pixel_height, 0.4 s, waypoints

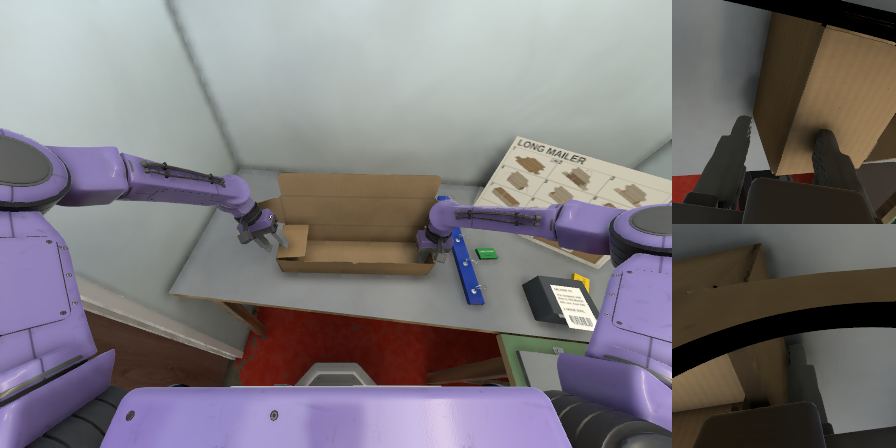R 295 667 356, 0 99 -13, 100 0 -3, 10. L -181 586 365, 37 92 -14, 93 -37 4, 50. Base. Head 0 53. Camera 685, 0 80 61, 100 0 0

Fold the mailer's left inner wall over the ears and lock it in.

R423260014499500500497 L284246085500501502496 B500500500
